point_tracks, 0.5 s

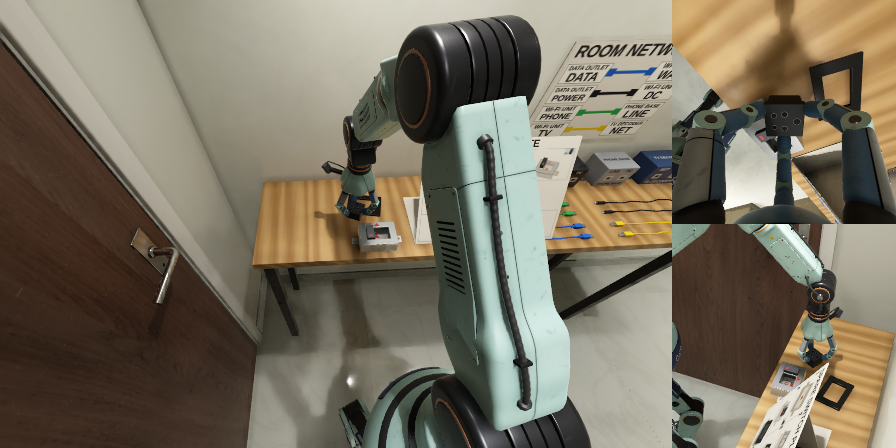R 56 -49 810, -1 60 80, 82 -46 35, 45, tips 0 -31 146, 28 17 146, -23 14 145. Base. Camera 712, 0 -61 -79
0: (357.4, 175.4, 0.714)
1: (345.6, 211.1, 0.799)
2: (363.3, 201.3, 0.821)
3: (0.000, -0.031, 0.146)
4: (0.028, 0.017, 0.146)
5: (-0.023, 0.014, 0.145)
base: (0.000, 0.000, 0.000)

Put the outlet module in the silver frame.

0: (389.9, 190.2, 0.688)
1: (380.0, 226.7, 0.770)
2: (386.4, 214.0, 0.797)
3: (0.000, -0.010, 0.138)
4: (0.005, -0.003, 0.133)
5: (-0.003, 0.001, 0.134)
